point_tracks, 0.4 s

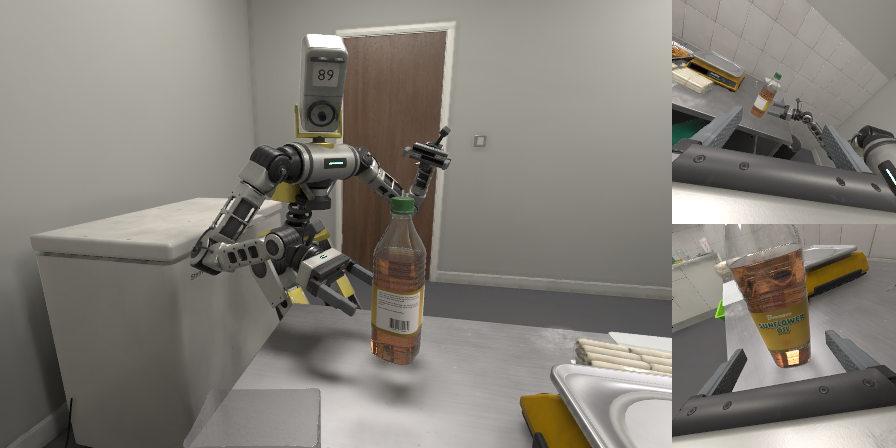R 53 133 602, 80 44 -40, -52 18 -83, 110. L 264 -192 959, -38 31 -87, -89 -37 25, 110. Camera 355, 0 -98 -22
0: (313.8, 262.5, 0.650)
1: (377.9, 282.3, 0.656)
2: (346.5, 308.1, 0.548)
10: (428.7, 153.4, 1.064)
11: (403.0, 151.4, 0.976)
12: (445.1, 165.5, 0.943)

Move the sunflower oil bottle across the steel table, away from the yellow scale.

0: (344.9, 283.9, 0.620)
1: (413.2, 301.6, 0.623)
2: (387.3, 333.1, 0.514)
10: (428.8, 153.5, 1.064)
11: (403.1, 151.4, 0.976)
12: (445.2, 165.6, 0.943)
